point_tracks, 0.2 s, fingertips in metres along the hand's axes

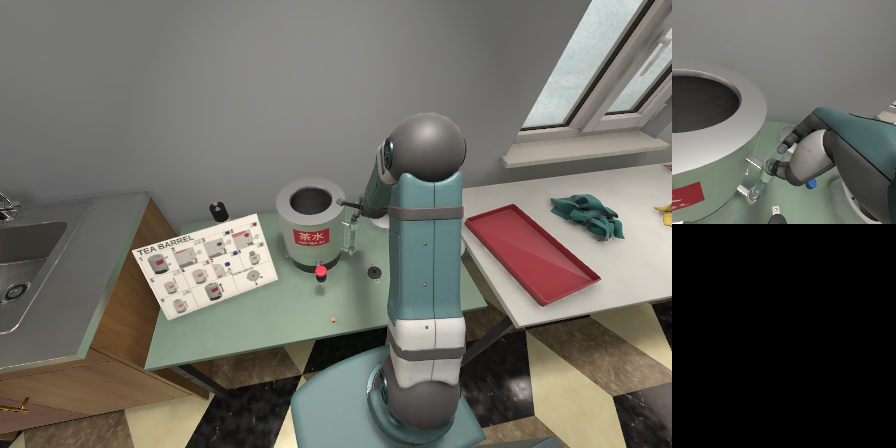R 66 -29 938, -31 53 79, 35 -71 61, 5, tips 15 33 123, 16 61 125, 7 45 63. Base. Camera 990, 0 -66 -75
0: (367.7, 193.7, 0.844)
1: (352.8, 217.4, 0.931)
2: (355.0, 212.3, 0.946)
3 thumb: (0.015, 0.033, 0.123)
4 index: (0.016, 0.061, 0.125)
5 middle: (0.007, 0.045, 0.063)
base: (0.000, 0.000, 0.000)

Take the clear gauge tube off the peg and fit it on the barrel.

0: (367.7, 195.5, 0.849)
1: (353.1, 218.3, 0.938)
2: (354.8, 214.4, 0.950)
3 thumb: (0.017, 0.049, 0.117)
4 index: (0.019, 0.043, 0.118)
